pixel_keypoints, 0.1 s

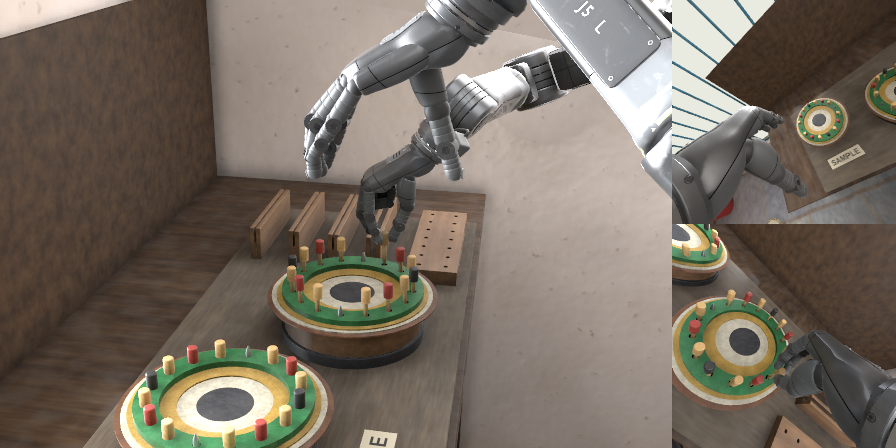R 75 14 1218, -2 92 39, -100 -4 3, 5, tips 15 36 125, 24 57 126, 6 57 126, -10 41 61, -21 40 55. L 46 -54 716, 0 92 39, 98 8 -20, 96, tips 15 12 123, 21 -106 124, 4 -106 125, -13 -107 122, -28 -104 102. Base. Camera 620, 0 -92 -39

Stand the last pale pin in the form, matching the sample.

R552409503555521503541521503t501506498i499497499m500498499r500500500l500500500 B500500500
